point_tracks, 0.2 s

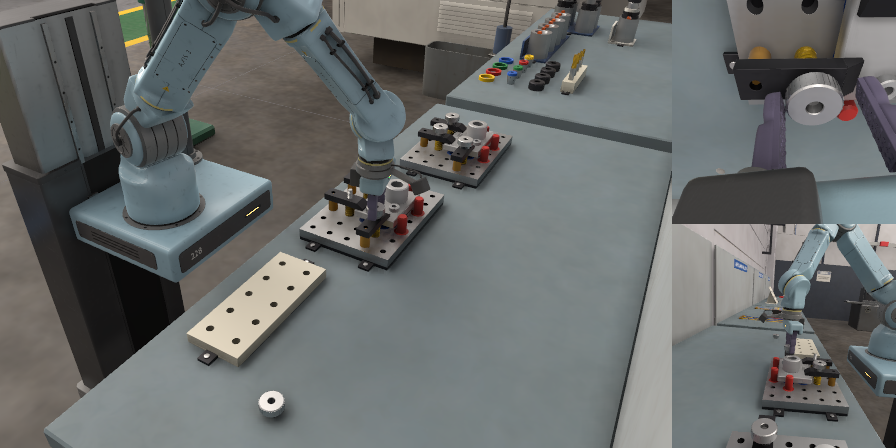R 71 -22 1067, 0 83 56, 32 -53 78, 48. Base. Camera 667, 0 -83 -56
0: (374.5, 154.8, 1.000)
1: (367.2, 220.8, 1.040)
2: (376.9, 202.5, 1.093)
base: (0.000, 0.000, 0.000)

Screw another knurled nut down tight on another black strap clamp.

0: (374.4, 154.9, 1.000)
1: (367.4, 221.0, 1.040)
2: (376.5, 202.6, 1.094)
